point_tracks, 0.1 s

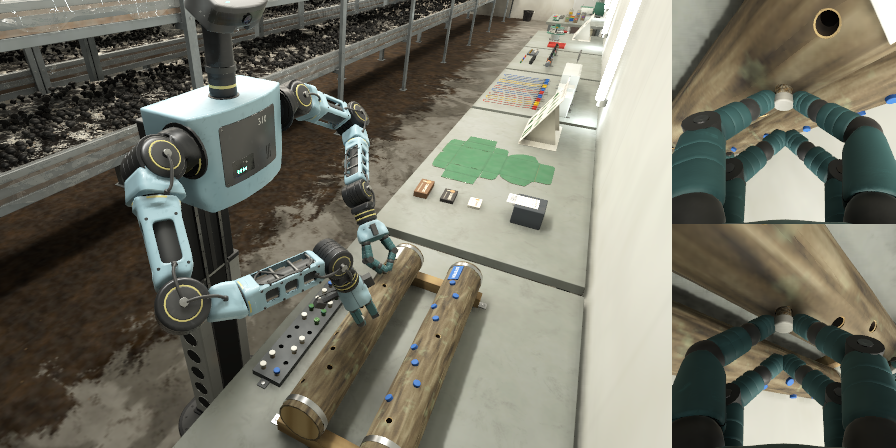R 75 217 1037, 37 66 65, -28 -59 76, 9, tips 18 -13 131, 19 13 131, -19 4 130, -19 -6 130. L 135 121 1187, 35 93 -10, 93 -33 15, 10, tips 18 13 131, 19 -13 131, -19 -4 130, -19 7 130. Base. Camera 898, 3 -83 -55
0: (348.4, 284.9, 0.959)
1: (368.1, 317.5, 1.026)
2: (364.0, 308.4, 1.048)
3: (0.018, -0.013, 0.131)
4: (0.019, 0.013, 0.131)
5: (-0.019, 0.004, 0.130)
6: (-0.019, -0.006, 0.130)
10: (368.6, 226.1, 1.199)
11: (388.9, 264.8, 1.190)
12: (379.0, 268.5, 1.185)
13: (0.018, 0.013, 0.131)
14: (0.019, -0.013, 0.131)
15: (-0.019, -0.004, 0.130)
16: (-0.019, 0.007, 0.130)
base: (0.000, 0.000, 0.000)

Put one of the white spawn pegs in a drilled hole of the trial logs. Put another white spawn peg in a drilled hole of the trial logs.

0: (348.1, 285.2, 0.959)
1: (367.1, 316.3, 1.030)
2: (364.4, 310.1, 1.045)
3: (0.018, -0.007, 0.129)
4: (0.019, 0.003, 0.127)
5: (-0.019, -0.004, 0.126)
6: (-0.019, 0.002, 0.126)
10: (368.8, 226.4, 1.199)
11: (387.5, 265.8, 1.188)
12: (380.9, 268.3, 1.185)
13: (0.018, 0.007, 0.129)
14: (0.019, -0.004, 0.128)
15: (-0.019, 0.004, 0.126)
16: (-0.019, -0.001, 0.126)
